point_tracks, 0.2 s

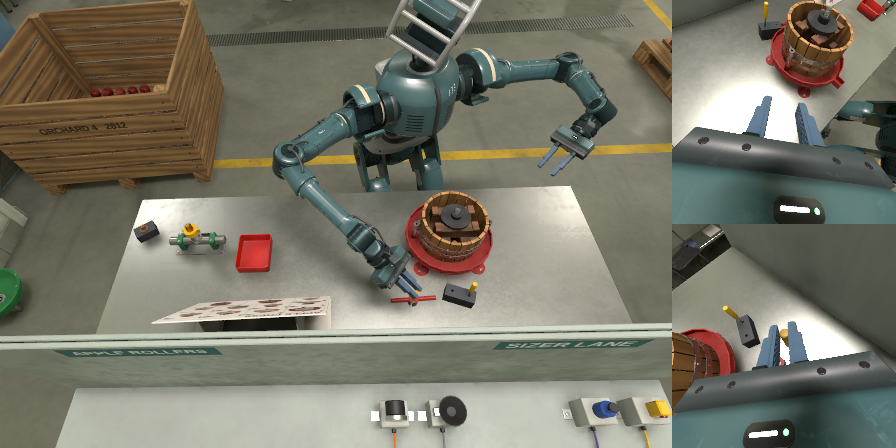R 211 178 984, 70 68 20, -56 71 -43, 12. L 652 -172 1133, -59 76 27, -62 -64 46, 34. Base. Camera 1116, -5 -55 -84
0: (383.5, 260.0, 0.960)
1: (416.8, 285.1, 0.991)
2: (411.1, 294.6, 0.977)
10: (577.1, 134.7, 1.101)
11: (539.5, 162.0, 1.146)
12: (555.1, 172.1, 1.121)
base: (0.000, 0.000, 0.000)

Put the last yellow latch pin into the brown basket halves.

0: (383.3, 260.0, 0.960)
1: (415.6, 286.8, 0.988)
2: (412.0, 292.8, 0.980)
10: (576.9, 134.6, 1.101)
11: (539.3, 161.9, 1.145)
12: (554.9, 172.0, 1.121)
base: (0.027, 0.031, -0.106)
